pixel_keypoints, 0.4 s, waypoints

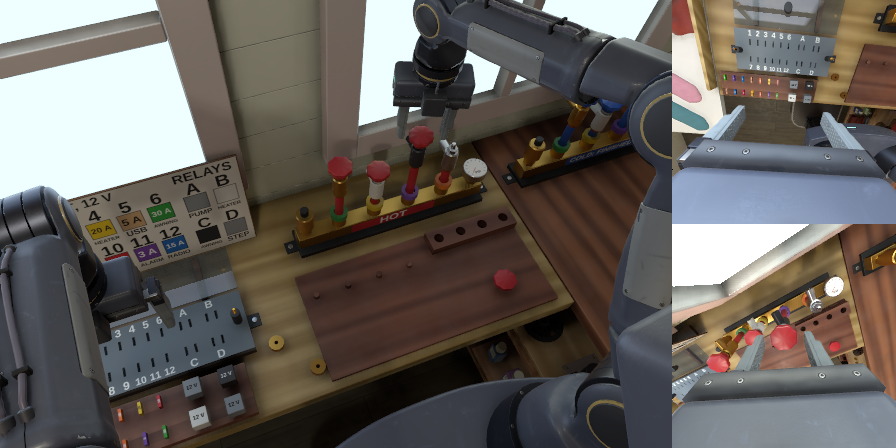R 139 -150 864, -1 53 85, 100 4 -1, 56. L -257 128 632, -1 53 85, 94 -29 19, 110. Base. Camera 884, 1 -53 -85

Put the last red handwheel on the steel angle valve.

R630287452589374458638375459 L240597500336635500224690500 B500500500
